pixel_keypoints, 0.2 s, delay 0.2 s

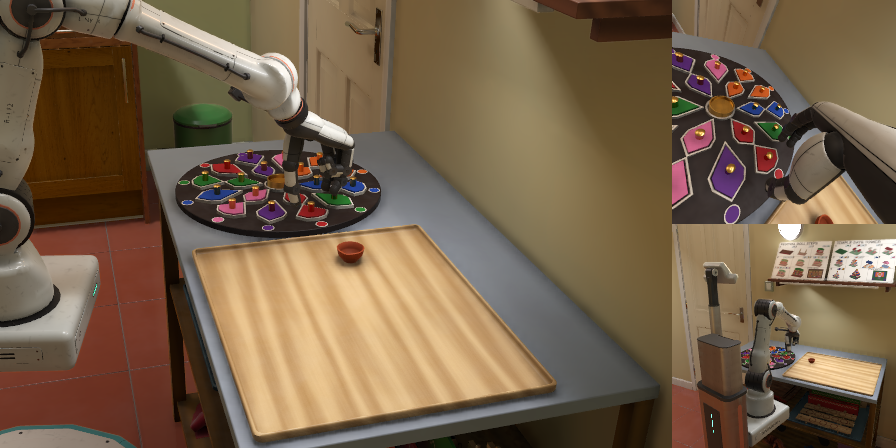R -45 -67 1780, -3 89 45, 71 -29 64, 73, tips 22 19 177, 34 113 178, 9 113 178, -14 57 94, -31 55 85. Base. Camera 789, 2 -90 -43

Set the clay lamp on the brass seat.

R503393448478489452523475445t500500500i500500500m500500500r500500500l500501500 B500500500
